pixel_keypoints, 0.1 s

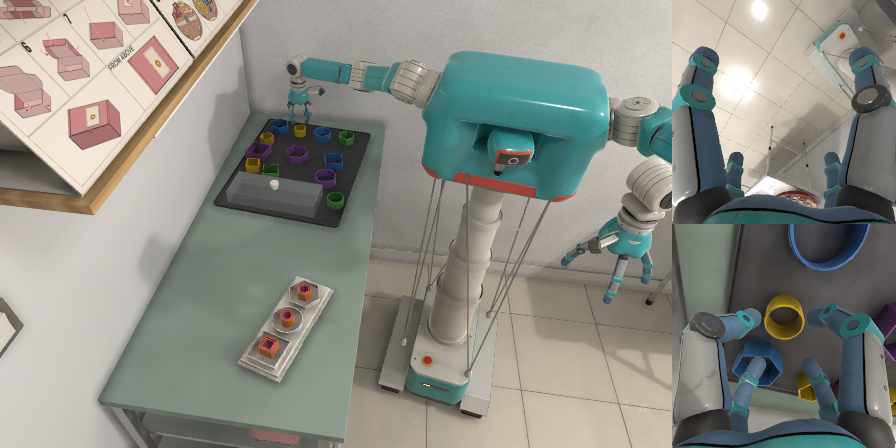R -142 -421 1868, -1 72 69, -63 53 -57, 56, tips 0 -35 123, 35 0 123, 0 35 123, -35 0 123. L 528 90 929, -1 72 70, -95 -22 22, 126, tips 0 73 123, 73 0 123, 0 -73 123, -73 0 123. Base. Camera 1929, 1 -72 -69

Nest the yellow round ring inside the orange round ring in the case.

R462301503471335504456349501t500501500i500500500m500500500r501500500 L793502500727553500806580500 B500500500
